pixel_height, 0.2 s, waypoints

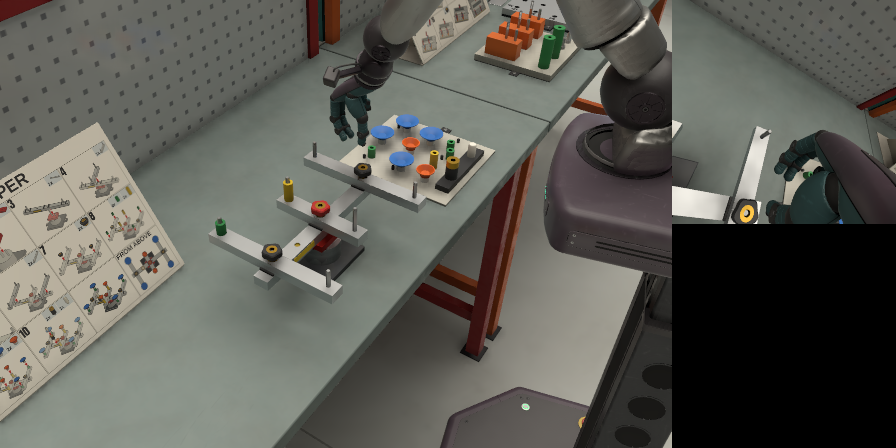R 31 735 1110, 15 98 -13, -60 19 78, 29, tips 15 25 125, 24 69 125, 7 69 125, -10 41 66, -22 39 60. Base. Camera 909, 0 65 76, 100 0 0

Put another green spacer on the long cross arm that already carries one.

R381128158507543492499t500499500i500499500m500501500r500500500l500500500 B500500500
